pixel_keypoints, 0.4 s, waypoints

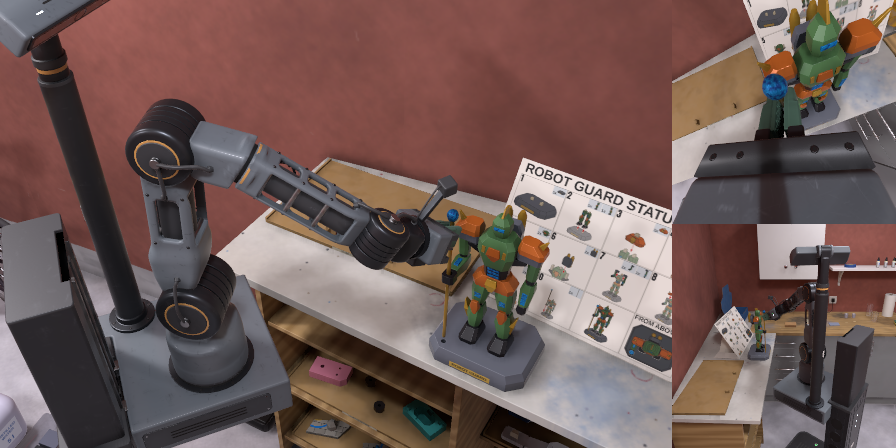R 191 18 1220, 68 -2 74, 66 46 -59, 6. Base. Camera 1121, -4 -77 -64

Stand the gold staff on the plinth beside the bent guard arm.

R567521502605513501613522504 B500500500
